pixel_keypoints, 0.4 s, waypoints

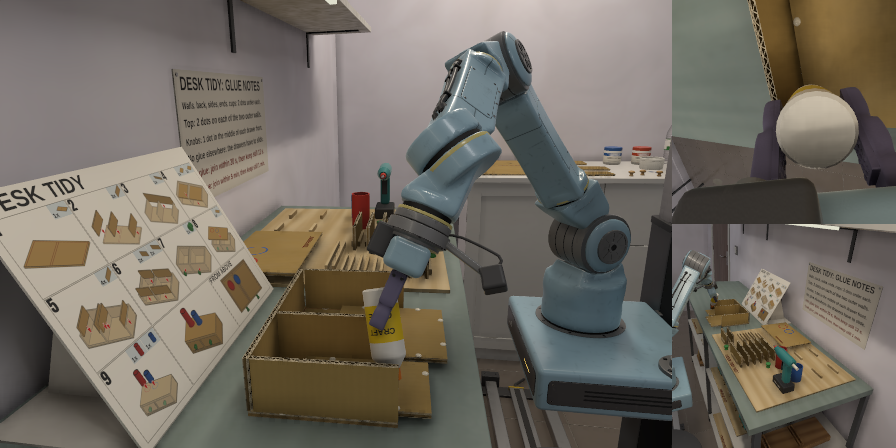R 48 100 512, -41 91 -4, 15 11 98, 37. Base. Camera 1205, -3 -96 -26

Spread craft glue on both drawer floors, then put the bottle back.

R592472494546627505548620497 B500500500
